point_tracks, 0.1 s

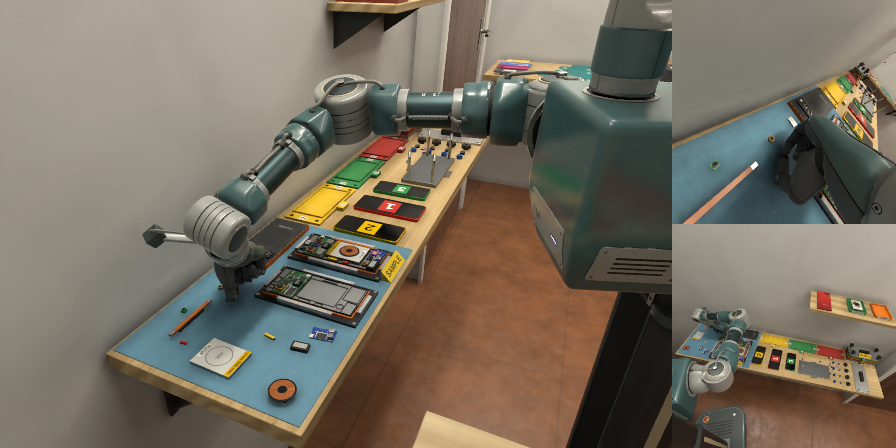R -179 126 864, 0 88 48, 2 -48 88, 0, tips 17 35 105, 19 57 108, 7 43 71, -10 40 63, -21 39 57. Base. Camera 1325, 0 -88 -48
0: (227.7, 235.2, 0.807)
1: (233.9, 296.8, 0.855)
2: (236.1, 290.1, 0.873)
3: (0.017, 0.035, 0.105)
4: (0.019, 0.057, 0.108)
5: (0.007, 0.043, 0.071)
6: (-0.010, 0.040, 0.063)
7: (-0.021, 0.039, 0.057)
base: (0.000, 0.000, 0.000)

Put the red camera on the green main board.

0: (228.6, 231.5, 0.804)
1: (234.9, 293.5, 0.853)
2: (236.8, 286.8, 0.870)
3: (0.019, 0.041, 0.103)
4: (0.019, 0.051, 0.105)
5: (0.007, 0.043, 0.068)
6: (-0.010, 0.040, 0.061)
7: (-0.020, 0.039, 0.054)
